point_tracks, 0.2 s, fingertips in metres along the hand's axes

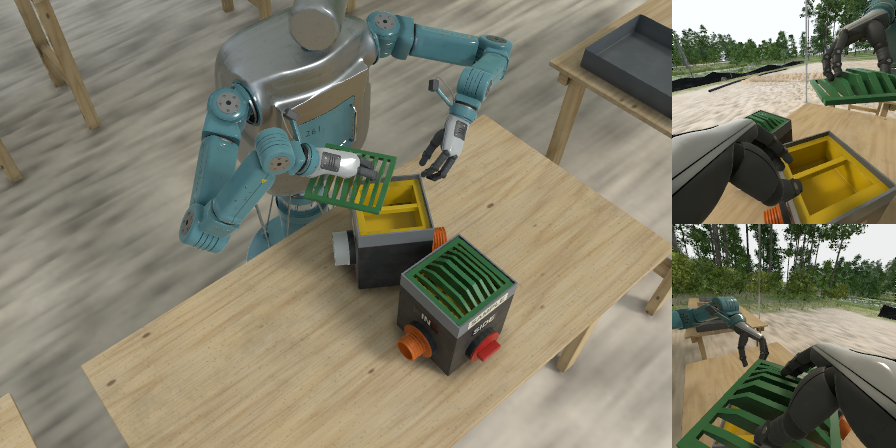R 30 -120 1382, 22 8 97, 96 17 -23, 78, tips 15 1 125, 21 90 126, 4 98 126. L 213 -134 1519, -55 60 58, -12 -74 66, 24, tips 16 -27 124, 21 -67 126, 4 -66 125. Base. Camera 1397, -3 -63 -78
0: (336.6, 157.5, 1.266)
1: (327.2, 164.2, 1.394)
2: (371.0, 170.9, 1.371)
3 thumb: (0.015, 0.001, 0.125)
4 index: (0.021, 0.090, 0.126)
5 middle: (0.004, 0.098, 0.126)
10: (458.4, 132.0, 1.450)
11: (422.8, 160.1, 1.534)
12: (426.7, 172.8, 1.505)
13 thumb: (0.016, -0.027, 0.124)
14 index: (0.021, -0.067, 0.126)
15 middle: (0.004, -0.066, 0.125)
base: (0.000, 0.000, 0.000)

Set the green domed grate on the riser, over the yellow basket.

0: (359.6, 161.5, 1.296)
1: (346.8, 169.4, 1.421)
2: (384.5, 170.8, 1.408)
3 thumb: (0.016, 0.021, 0.125)
4 index: (0.020, 0.082, 0.126)
5 middle: (0.005, 0.085, 0.126)
10: (473.0, 119.0, 1.455)
11: (436.6, 147.5, 1.539)
12: (440.7, 160.1, 1.510)
